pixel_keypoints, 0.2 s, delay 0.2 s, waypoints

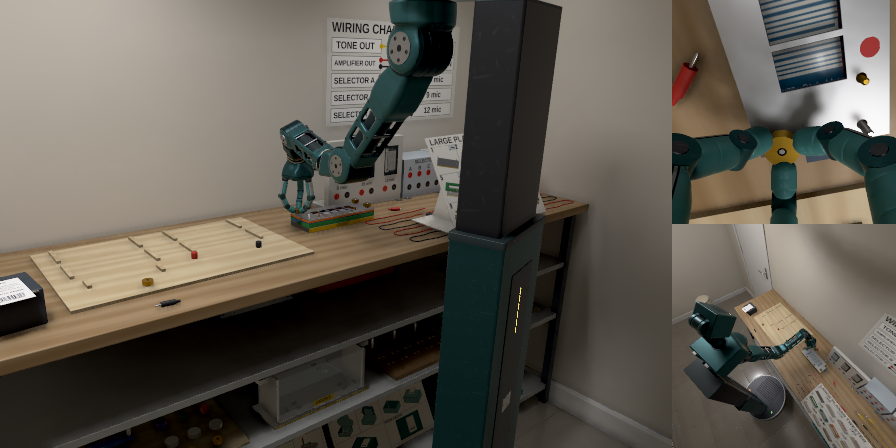R -116 -47 1667, -3 96 28, -10 28 -96, 17, tips 0 -18 149, 14 8 149, -14 8 149. Base. Camera 503, 2 -96 -29

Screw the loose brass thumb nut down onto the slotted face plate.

R461416500464474494458476508t500511495i485492492m515491492 B500500500
